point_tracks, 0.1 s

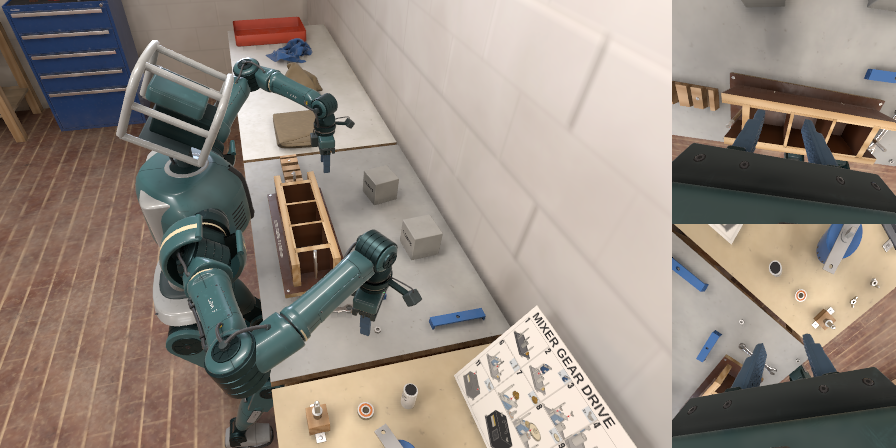R 72 201 920, 0 74 68, -37 63 -68, 52. L -36 -200 1427, -1 73 68, 17 67 -72, 52. Base. Camera 1065, 1 -74 -68
0: (372.3, 281.2, 0.838)
1: (374.1, 304.6, 0.944)
2: (363.6, 330.9, 0.895)
10: (323.9, 130.9, 1.345)
11: (325.9, 169.1, 1.401)
12: (322.6, 156.6, 1.452)
base: (0.000, 0.000, 0.000)

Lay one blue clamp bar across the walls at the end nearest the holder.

0: (372.4, 281.2, 0.838)
1: (374.1, 304.6, 0.944)
2: (363.6, 330.9, 0.895)
10: (332.8, 145.5, 1.319)
11: (331.4, 183.9, 1.373)
12: (333.7, 170.7, 1.426)
